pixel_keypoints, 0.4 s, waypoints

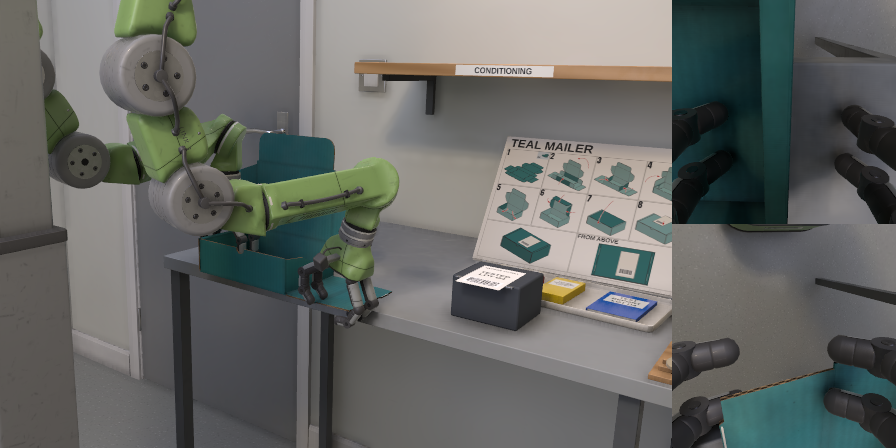R -12 154 1213, -29 87 41, -75 -47 47, 50, tips 18 -33 132, 18 33 131, -18 32 131, -18 -32 131. L -227 68 1464, 0 98 22, -79 -13 60, 72, tips 18 44 147, 18 -44 146, -18 -44 147, -18 44 147. Base. Camera 1211, 2 -98 -22

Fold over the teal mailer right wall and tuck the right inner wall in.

R511490515506593513476561515t500501500i500500501m500500500r500499501 L391473501376549502408562501t500500500i500495502m500494501r500500500 B500500500
